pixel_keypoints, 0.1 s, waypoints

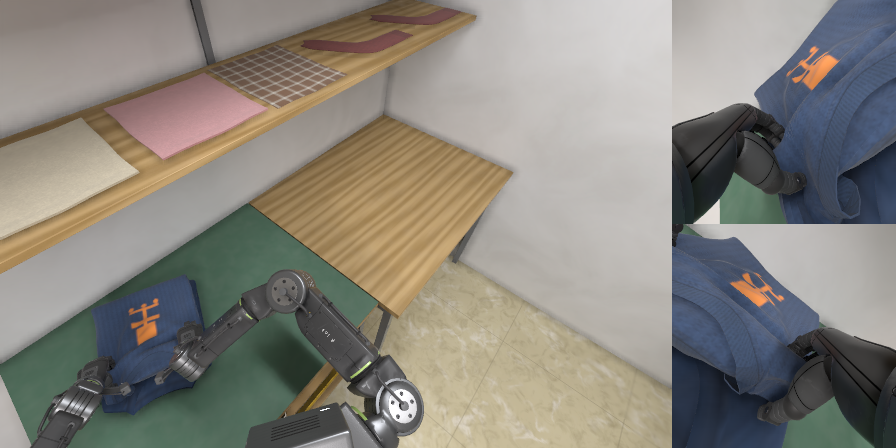R -417 346 922, -14 57 81, -48 -76 45, 62, tips 13 3 104, 18 76 105, 3 79 105, -11 76 102, -23 76 91. L -598 404 857, -13 57 81, 47 76 -45, 40, tips 13 -11 104, 17 -64 105, 3 -63 105, -11 -63 102, -23 -65 92. Base. Camera 1766, 2 -66 -75

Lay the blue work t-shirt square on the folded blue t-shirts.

R346662500360702498352657502t500497500i500502500m500501500r500501500l500501500 L255711501279739503275710499t500494500i500503500m500502500r501505500l500506500 B500501500
